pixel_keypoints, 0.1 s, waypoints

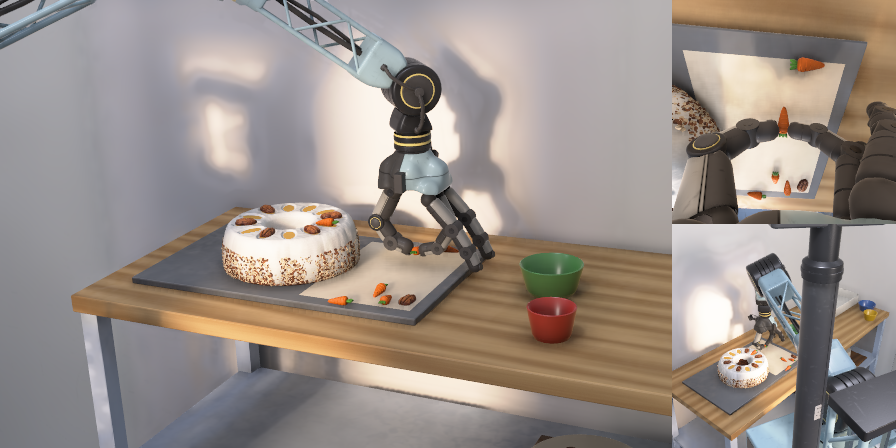R 133 47 1840, 6 95 32, 90 9 -44, 10, tips 0 -18 158, 30 111 167, 0 15 160, -30 112 167. Base. Camera 669, -6 -95 -32

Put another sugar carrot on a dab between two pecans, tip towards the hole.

R560407495557511493568513496t500501500i500500500m500497499r500500500 B501500500
